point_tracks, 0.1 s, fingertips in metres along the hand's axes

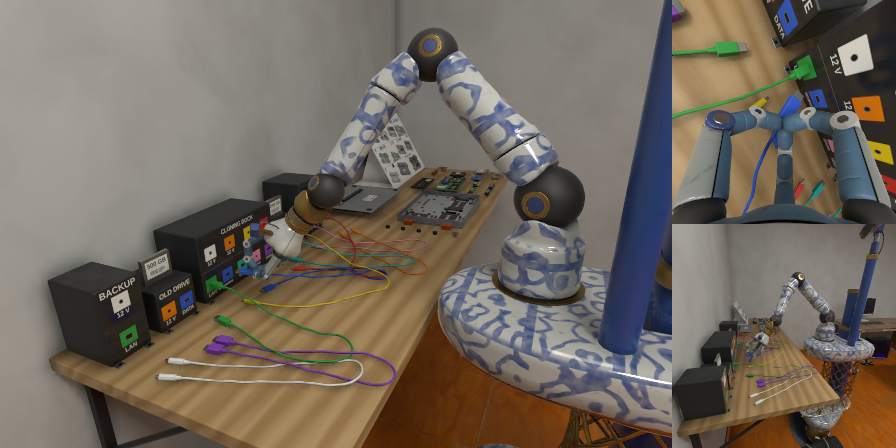R -180 105 980, -64 69 34, -13 -54 83, 3, tips 0 -11 132, 7 4 131, -8 6 132. Base. Camera 494, -4 -94 -34
0: (286.1, 233.6, 0.940)
1: (253.2, 274.1, 0.971)
2: (253.4, 267.5, 0.990)
3 thumb: (0.000, -0.011, 0.132)
4 index: (0.007, 0.004, 0.131)
5 middle: (-0.008, 0.006, 0.132)
base: (0.000, 0.000, 0.000)

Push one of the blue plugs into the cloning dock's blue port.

0: (284.6, 238.3, 0.938)
1: (253.1, 275.6, 0.982)
2: (254.7, 269.5, 1.000)
3 thumb: (0.000, -0.010, 0.131)
4 index: (0.007, 0.004, 0.132)
5 middle: (-0.006, 0.004, 0.131)
